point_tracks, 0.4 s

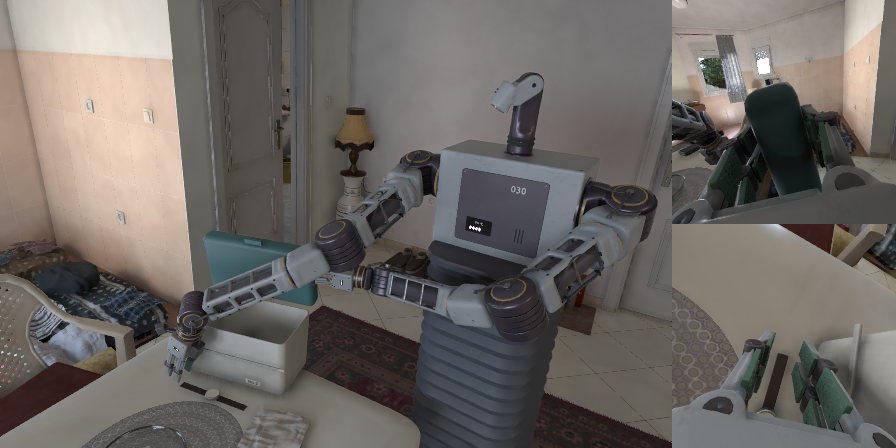R -435 397 1290, -35 78 52, 41 -37 83, 35. L -83 122 1338, -95 -16 28, 32 -49 81, 54. Camera 1612, 3 -93 -36
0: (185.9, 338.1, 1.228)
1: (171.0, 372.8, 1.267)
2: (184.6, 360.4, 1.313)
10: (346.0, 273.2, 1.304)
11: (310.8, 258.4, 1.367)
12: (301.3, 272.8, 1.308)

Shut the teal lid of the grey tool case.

0: (191.6, 320.8, 1.177)
1: (171.1, 363.5, 1.196)
2: (192.4, 340.8, 1.277)
10: (341.6, 280.3, 1.281)
11: (305.4, 264.8, 1.339)
12: (297.2, 280.9, 1.294)
